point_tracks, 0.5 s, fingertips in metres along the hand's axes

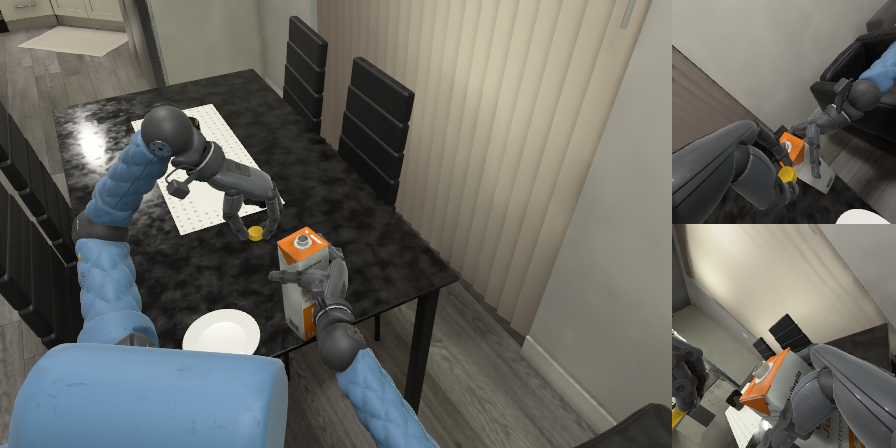R -68 65 943, -74 -31 59, 66 -46 59, 96, tips 17 -13 122, 29 107 123, 6 106 124, -18 106 121. L -134 10 861, 1 77 64, -97 17 -19, 19, tips 17 -27 123, 25 -62 125, 6 -62 125, -14 -43 57. Camera 1578, -1 -77 -64
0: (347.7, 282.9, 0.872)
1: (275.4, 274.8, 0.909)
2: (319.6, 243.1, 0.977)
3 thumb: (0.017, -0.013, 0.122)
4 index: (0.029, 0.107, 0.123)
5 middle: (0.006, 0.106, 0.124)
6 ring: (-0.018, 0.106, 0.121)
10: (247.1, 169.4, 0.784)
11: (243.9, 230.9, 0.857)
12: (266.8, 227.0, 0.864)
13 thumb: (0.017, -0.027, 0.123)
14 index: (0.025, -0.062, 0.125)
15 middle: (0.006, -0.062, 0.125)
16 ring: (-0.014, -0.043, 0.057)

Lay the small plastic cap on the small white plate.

0: (381.9, 302.1, 0.831)
1: (304.9, 292.7, 0.868)
2: (348.7, 258.4, 0.936)
3 thumb: (0.017, -0.012, 0.122)
4 index: (0.029, 0.106, 0.123)
5 middle: (0.006, 0.107, 0.124)
10: (228.0, 173.8, 0.778)
11: (231.2, 232.7, 0.856)
12: (245.0, 233.6, 0.854)
13 thumb: (0.019, -0.044, 0.118)
14 index: (0.024, -0.051, 0.121)
15 middle: (0.006, -0.052, 0.120)
16 ring: (-0.013, -0.043, 0.057)
